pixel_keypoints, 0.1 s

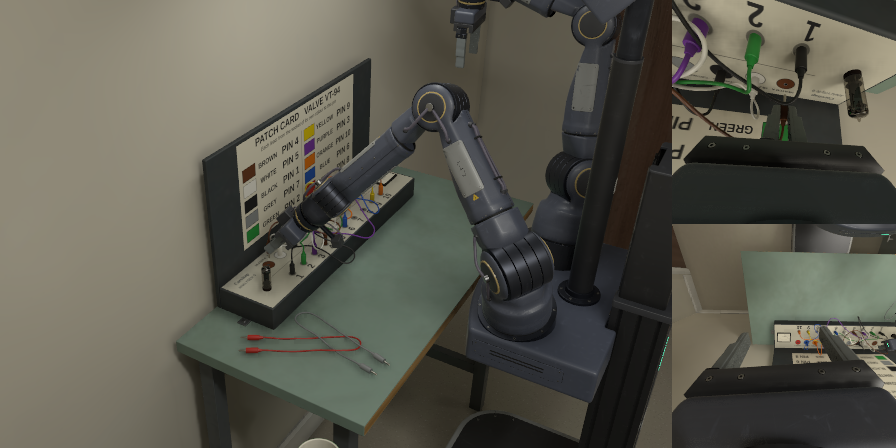R 319 -411 1861, 0 85 53, -42 48 -77, 100. L -149 51 1779, -63 48 60, -37 50 -79, 10. Base. Camera 1110, 0 -85 -53

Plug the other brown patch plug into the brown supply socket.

R633174501636236501622259501 L467500504433538505436532501 B500500500
